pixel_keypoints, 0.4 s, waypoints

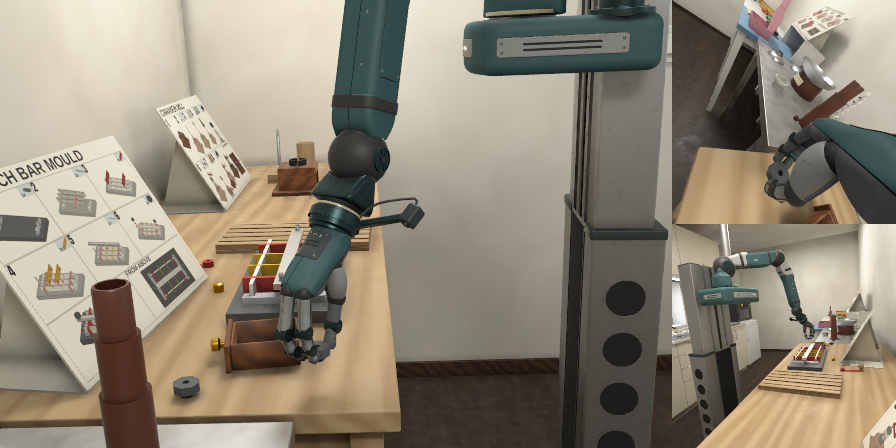R -23 144 821, 4 97 25, -63 23 -74, 24, tips 15 25 124, 24 63 125, 6 65 125. Base. Camera 412, -5 -96 -26

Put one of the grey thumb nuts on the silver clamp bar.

R462446532477583524460594539t501516496i499493498m500491497 B500500500
